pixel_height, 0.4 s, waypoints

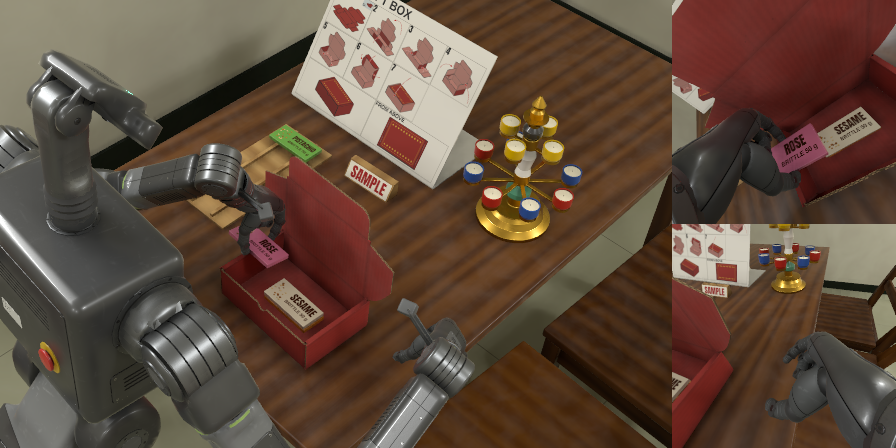R 198 1395 1069, -44 81 39, 71 4 71, 38, tips 16 10 124, 15 84 125, 7 44 74, -10 41 66, -22 39 60. L -76 1352 1258, -12 99 -10, -72 -16 -68, 30, tips 15 -15 124, 15 -75 125, 6 -45 63, -10 -42 56, -22 -42 51. Base. Camera 1468, 3 72 69, 100 -5 0

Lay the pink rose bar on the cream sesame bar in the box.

R413344072500500500501t500500500i500500500m500500500r500500500l500500500 L293279080511501487485t501487498i501511498m500500500r500500500l500500500 B500500500
